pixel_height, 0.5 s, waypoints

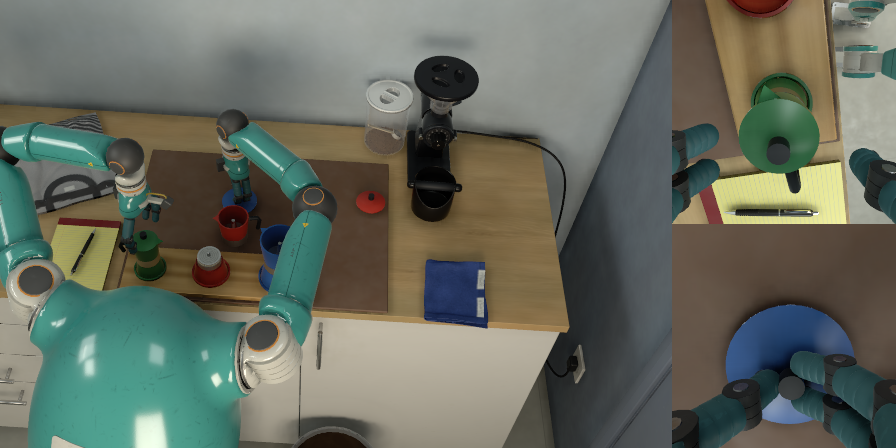R -174 1511 1301, 0 100 1, 38 1 -92, 5, tips 0 -10 145, 12 12 146, -12 11 146. L -360 1387 1078, -1 100 0, -26 0 -97, 77, tips 0 48 146, 12 -46 147, -12 -47 147. Base. Camera 1551, 3 78 63, 100 -4 0

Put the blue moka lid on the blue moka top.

R237177104500498500495t500505498i500496499m500497499 L152218186500442500501t500500500i500499500m500500500 B500500500
